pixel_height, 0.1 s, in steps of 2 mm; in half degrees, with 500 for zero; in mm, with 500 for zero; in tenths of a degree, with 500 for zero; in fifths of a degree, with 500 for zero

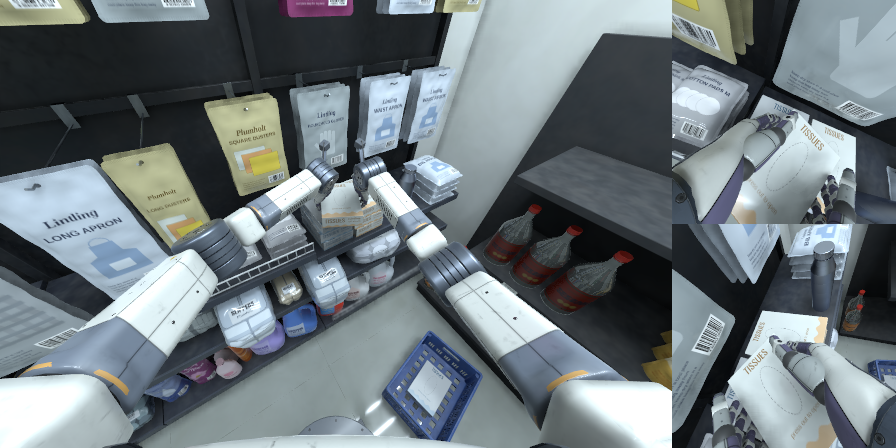R 27 496 661, -70 63 34, 70 48 54, 30, tips 69 87 87, 32 127 113, 6 137 116, -21 129 112, -45 109 97. L 3 496 659, 63 63 46, 78 -48 -41, 30, tips 68 -88 86, 32 -128 110, 5 -137 116, -21 -129 112, -46 -109 97. Base. Head 0 45. Camera 1482, 0 71 71, 100 0 0

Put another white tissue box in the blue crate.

R340191494500500500499t500501499i501504497m500500500l500500500 L339191493500500500500t499499500i500499499m500500500r500500500l500501500 B500500500 E500500
